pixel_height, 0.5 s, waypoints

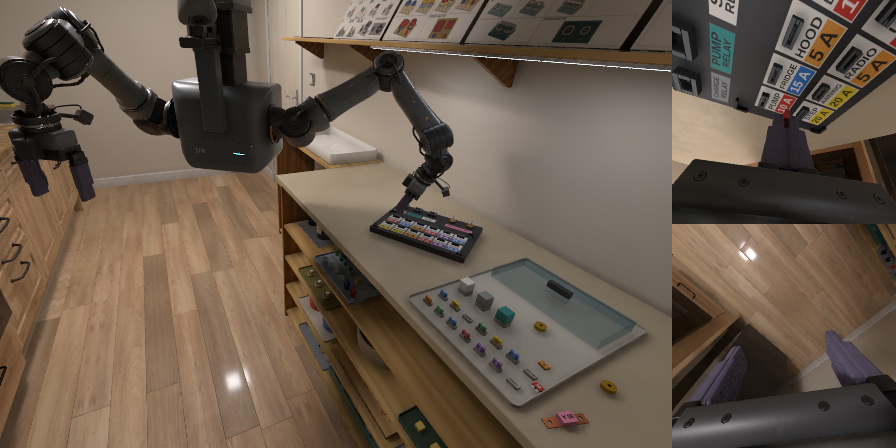R -536 292 635, 0 100 0, 99 0 -13, 94. L 244 491 1054, -42 89 15, -35 0 -94, 4. Base. Camera 572, 2 47 88, 100 -5 0

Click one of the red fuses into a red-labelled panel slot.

R062190279 L396206068501526500496
